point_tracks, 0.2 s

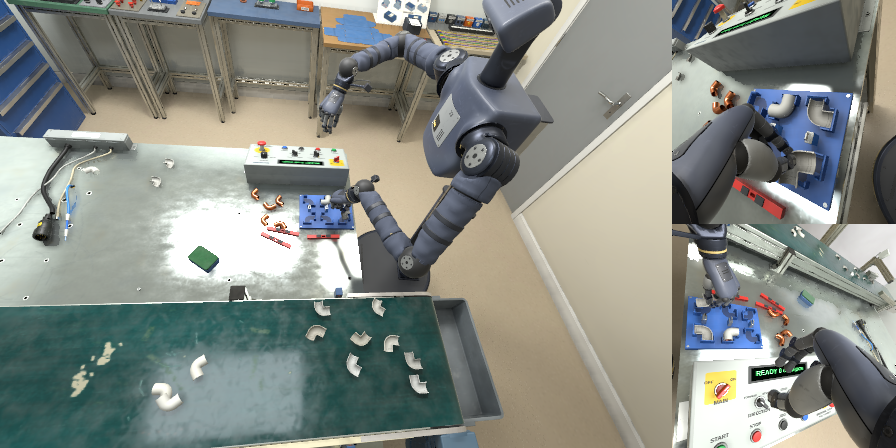R -18 -398 1153, -12 55 83, -52 67 -52, 32, tips 15 23 125, 24 70 125, 7 70 125, -10 40 66, -21 39 60. L 26 -61 1187, -2 63 78, 76 52 -40, 0, tips 16 -39 124, 17 -52 126, 7 -44 68, -10 -41 60, -22 -40 55. Base. Camera 1011, 13 -55 -83
0: (334.0, 99.7, 1.054)
1: (334.0, 123.3, 1.166)
2: (327.4, 129.5, 1.139)
3: (0.015, 0.023, 0.125)
4: (0.024, 0.070, 0.125)
5: (0.007, 0.070, 0.125)
6: (-0.010, 0.040, 0.066)
7: (-0.021, 0.039, 0.060)
10: (342.3, 188.1, 1.093)
11: (342.9, 209.8, 1.183)
12: (339.3, 207.5, 1.191)
13: (0.016, -0.039, 0.124)
14: (0.017, -0.052, 0.126)
15: (0.007, -0.044, 0.068)
16: (-0.010, -0.041, 0.060)
17: (-0.022, -0.040, 0.055)
base: (0.000, 0.000, 0.000)

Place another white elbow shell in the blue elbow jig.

0: (331.3, 100.1, 1.043)
1: (331.8, 123.8, 1.156)
2: (324.4, 130.2, 1.128)
3: (0.015, 0.022, 0.125)
4: (0.024, 0.072, 0.125)
5: (0.007, 0.071, 0.125)
6: (-0.010, 0.040, 0.065)
7: (-0.021, 0.039, 0.059)
10: (341.8, 189.3, 1.101)
11: (341.9, 210.9, 1.190)
12: (338.9, 208.2, 1.200)
13: (0.016, -0.043, 0.123)
14: (0.017, -0.048, 0.125)
15: (0.007, -0.044, 0.069)
16: (-0.010, -0.041, 0.061)
17: (-0.021, -0.040, 0.055)
